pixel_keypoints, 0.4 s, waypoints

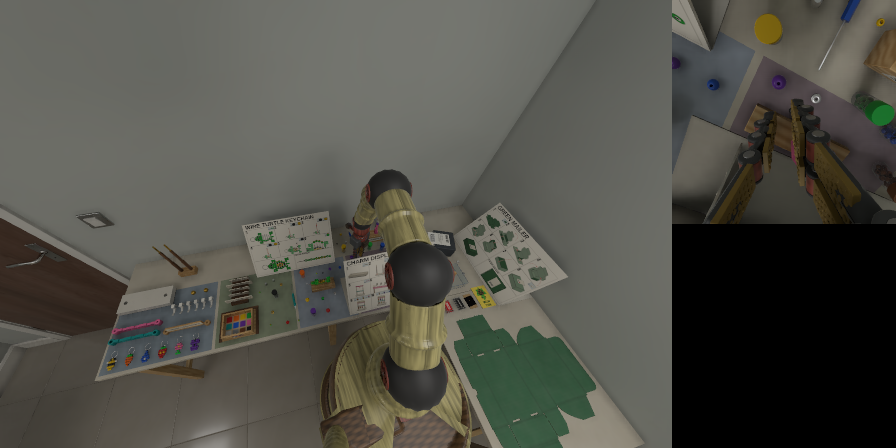R 112 158 1183, 0 62 79, 73 -54 43, 16. Base. Camera 1111, 0 -61 -79

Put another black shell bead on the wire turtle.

R524530528520550527524545526 B500500500
